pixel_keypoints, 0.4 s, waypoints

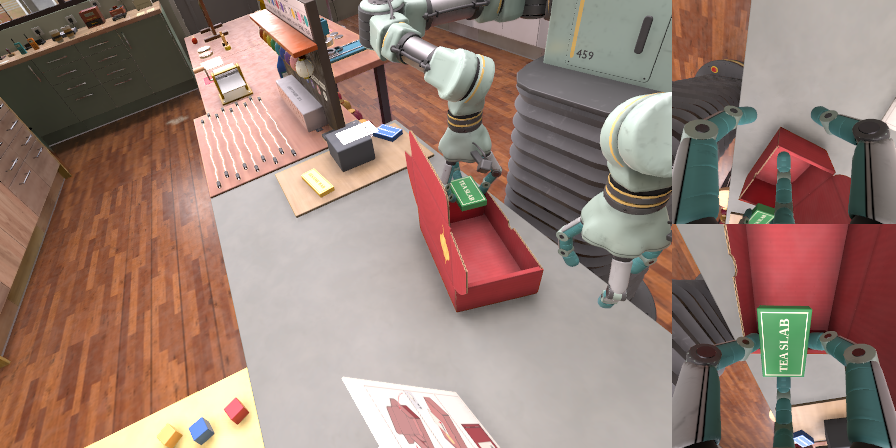R 270 -79 771, 23 69 68, -90 -11 42, 55, tips 0 -36 146, 32 18 146, -30 17 146. L 387 72 528, 27 69 68, -36 72 -59, 70, tips 0 43 146, 37 -22 146, -37 -22 146. Base. Camera 650, -23 -70 -68

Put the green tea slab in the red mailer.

R634417427649492437617487432t500509498i490490497m506495498 L788487499767615497763537502t500500500i500500500m500500500 B500500500
